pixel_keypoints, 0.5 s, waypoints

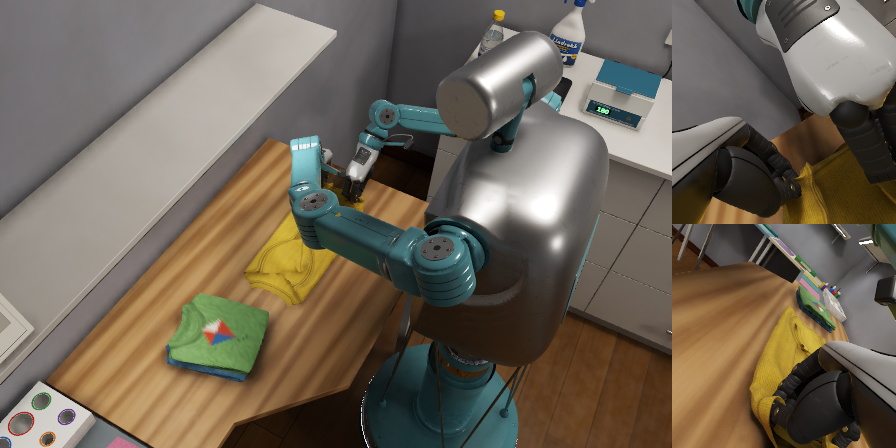R 54 -74 1678, -9 69 72, -58 55 -60, 0, tips 16 45 121, 20 58 124, 4 55 123. L -38 -110 1703, -4 67 74, -21 72 -66, 0, tips 17 -42 123, 20 -55 125, 4 -52 124. Base. Camera 1272, 4 -64 -76

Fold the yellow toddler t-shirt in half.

R518394457518442462513449462t503524489i500480492m500493497 L479375457478429464481421463t503470484i499523489m500509496 B500500500
